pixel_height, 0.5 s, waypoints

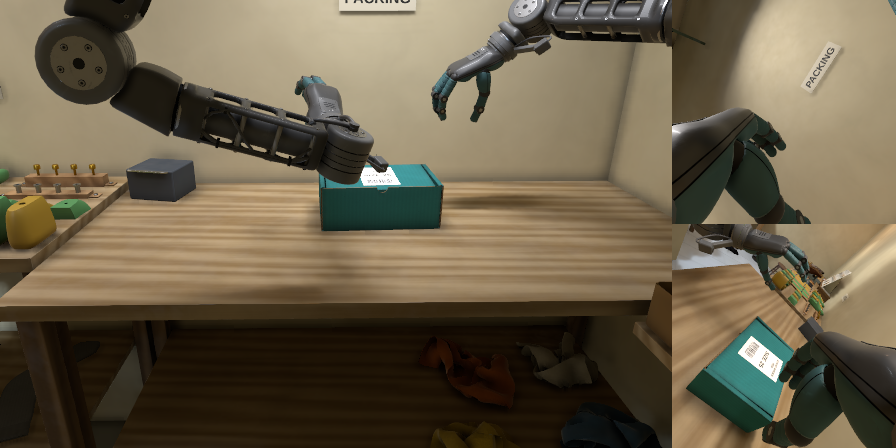R 254 179 1054, -10 98 16, -99 -9 -8, 52, tips 15 13 125, 21 81 126, 4 80 126, -13 82 122. L -48 168 938, -42 40 82, -8 88 -47, 81, tips 15 1 124, 21 -95 126, 4 -95 126, -12 -96 122. Base. Camera 397, 0 37 93, 100 0 0

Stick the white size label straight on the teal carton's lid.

R476102241500500500521t500490499i500509500m500510500r500510500 L287103258500500500501t500501500i500499500m500499500r500499500 B500500500
